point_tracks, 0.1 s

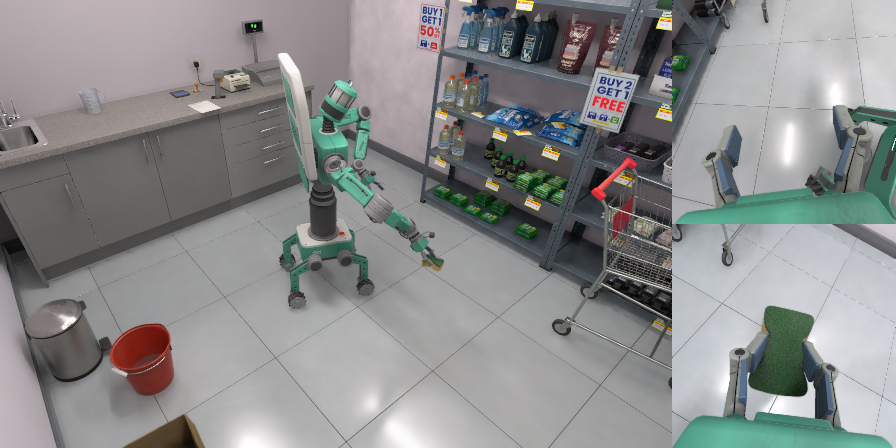R 482 182 2139, 61 78 11, -51 50 -70, 39. L 266 -194 2695, 60 80 3, -59 47 -66, 102. Base. Camera 1955, 0 -82 -57
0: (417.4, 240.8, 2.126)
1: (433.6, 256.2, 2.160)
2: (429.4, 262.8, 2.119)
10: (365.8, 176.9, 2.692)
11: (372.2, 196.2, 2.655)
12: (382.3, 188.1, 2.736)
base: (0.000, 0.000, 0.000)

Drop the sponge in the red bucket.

0: (417.4, 240.7, 2.126)
1: (433.6, 256.3, 2.160)
2: (429.5, 262.7, 2.119)
base: (-0.028, 0.007, -0.081)
